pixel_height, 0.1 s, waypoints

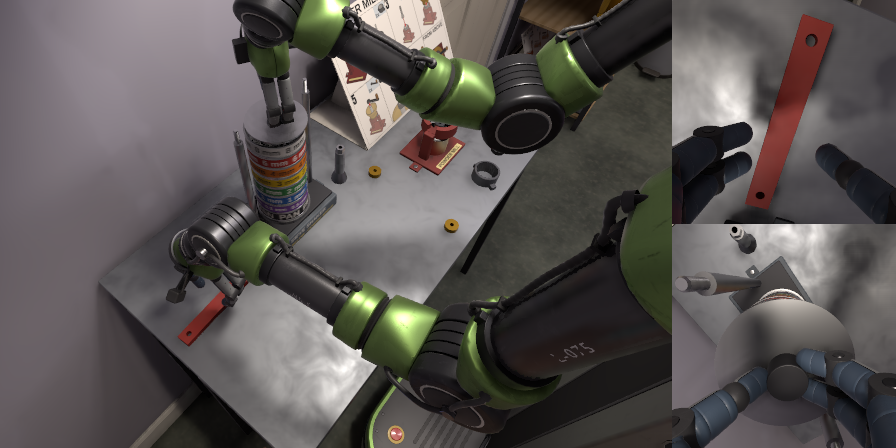R -89 491 560, 1 100 0, 36 0 -93, 18, tips 0 -18 144, 12 17 146, -12 18 146. L -202 723 354, 0 100 0, -92 0 40, 44, tips 0 31 146, 12 -30 147, -12 -30 147. Base. Camera 785, 2 82 57, 100 -2 0

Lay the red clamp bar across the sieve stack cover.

R271109292500500501486t500516494i500486495m500485494 L213288062500500500501t500500500i500500500m500500500 B499500500
